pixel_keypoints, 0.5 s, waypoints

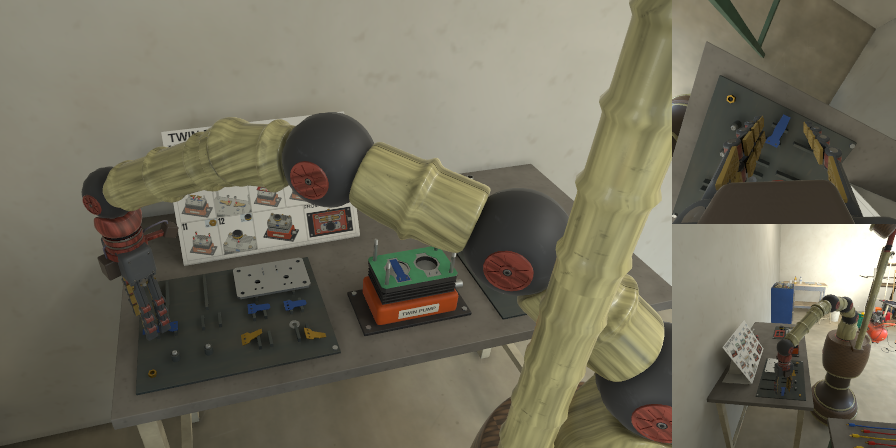R -358 174 998, 0 81 59, -70 -42 58, 64. Base. Camera 1582, 0 -81 -59

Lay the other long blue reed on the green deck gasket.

R303560500342636518292626482 B500500500
